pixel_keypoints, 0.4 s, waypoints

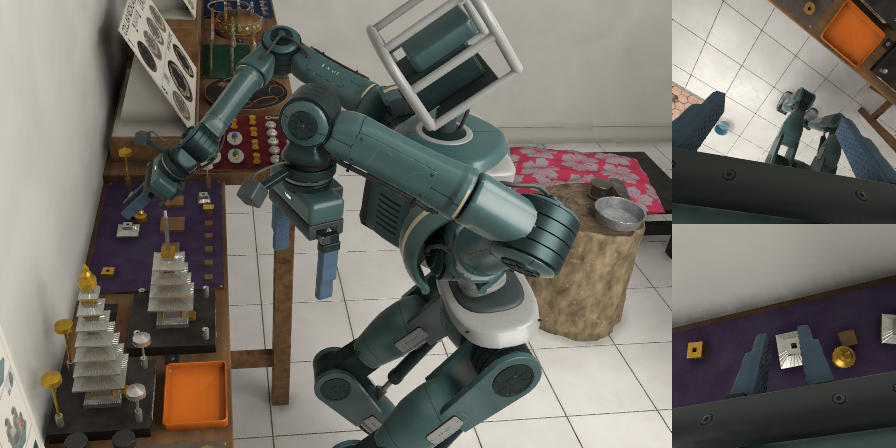R -425 -33 1564, -74 61 28, -13 -55 83, 28. L -45 51 986, -7 85 52, -50 -48 72, 110. Base. Camera 923, 6 -83 -55

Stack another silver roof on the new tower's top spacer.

R332427508291490508293470508 B500500500
